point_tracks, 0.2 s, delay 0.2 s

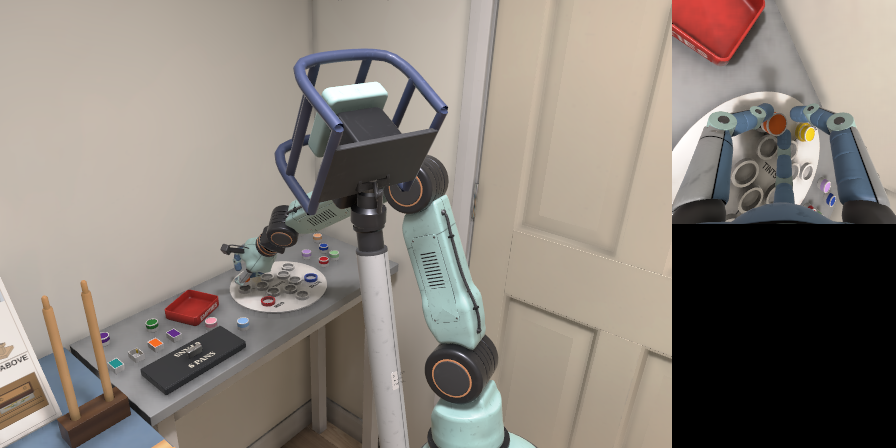R -243 128 1452, -50 49 72, 29 -68 67, 26, tips 0 -22 147, 15 8 145, -20 12 147. Base. Camera 787, 0 -91 -42
0: (260.3, 251.3, 1.366)
1: (238.1, 278.6, 1.436)
2: (245.3, 265.5, 1.467)
3: (0.000, -0.022, 0.147)
4: (0.015, 0.008, 0.145)
5: (-0.020, 0.012, 0.147)
base: (0.000, 0.000, 0.000)

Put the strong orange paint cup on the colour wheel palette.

0: (260.4, 257.0, 1.371)
1: (239.5, 281.7, 1.447)
2: (244.2, 273.0, 1.468)
3: (0.000, -0.018, 0.146)
5: (-0.016, 0.007, 0.145)
